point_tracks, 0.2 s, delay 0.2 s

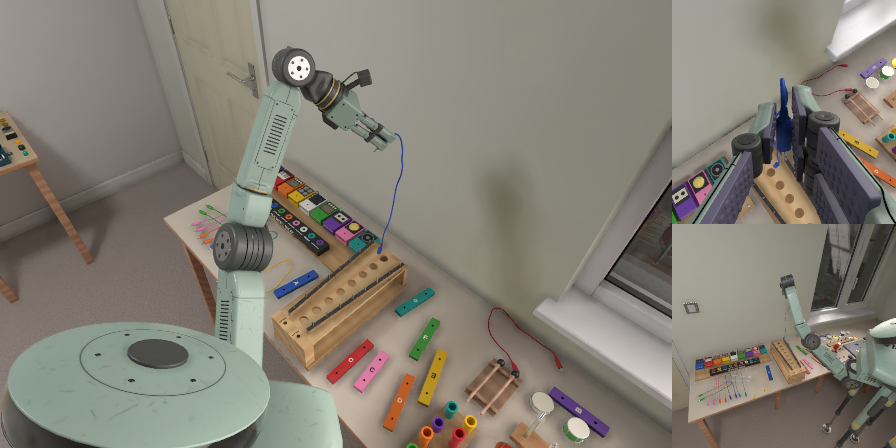R 102 -190 928, 74 42 52, 10 70 -71, 11. Base. Camera 1108, -1 -72 -70
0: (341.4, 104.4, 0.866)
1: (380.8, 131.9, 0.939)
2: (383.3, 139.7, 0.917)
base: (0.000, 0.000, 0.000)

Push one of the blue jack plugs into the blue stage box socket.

0: (340.7, 104.4, 0.866)
1: (380.4, 132.2, 0.938)
2: (382.6, 139.1, 0.918)
base: (0.030, 0.038, 0.000)
